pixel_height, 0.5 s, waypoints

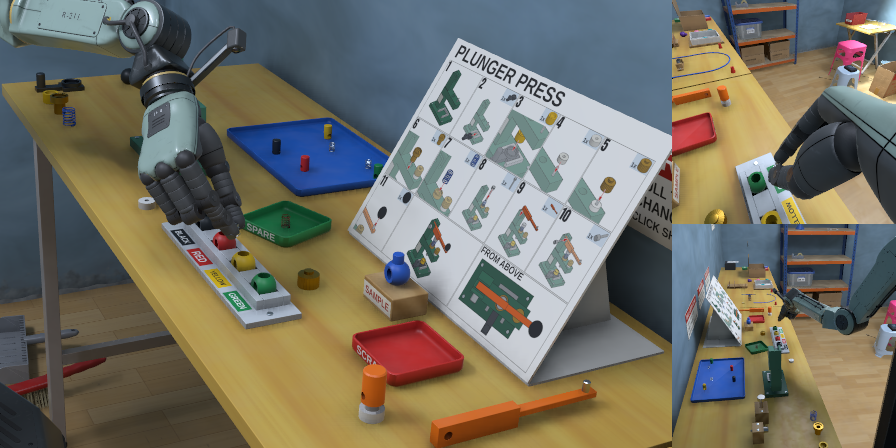R -97 524 1177, 55 82 -16, -27 0 -96, 0, tips 20 43 149, 22 68 151, 8 52 85, -13 49 76. Camera 623, 2 40 91, 100 -6 0

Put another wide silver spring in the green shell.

R247236084t501503499i501496499m500500498r500501498
